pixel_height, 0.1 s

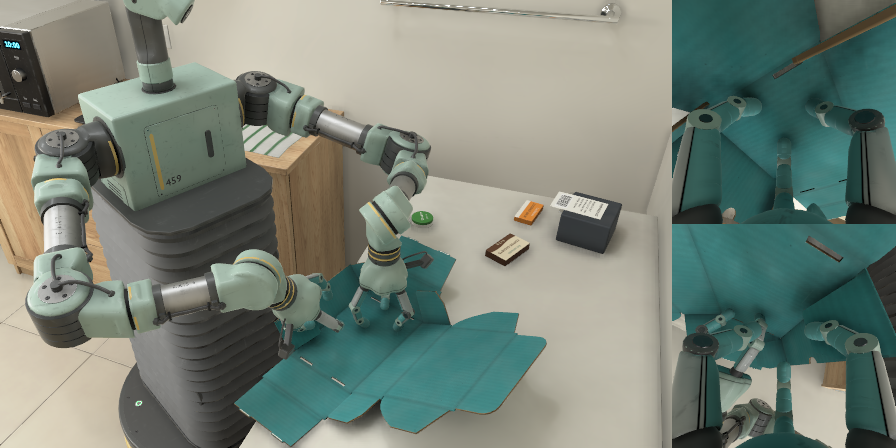R -43 782 845, 43 77 48, -71 -4 70, 55, tips 0 -36 147, 30 17 146, -31 18 146. L 71 831 891, 0 100 0, 76 0 -65, 55, tips 0 35 146, 31 -18 146, -32 -18 146. Base. Camera 848, -2 56 83, 100 3 0

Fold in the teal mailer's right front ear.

R318316092496503492501t500500500i501502500m500500500 L381320006500500500502t500501501i498500501m496499502 B500500500
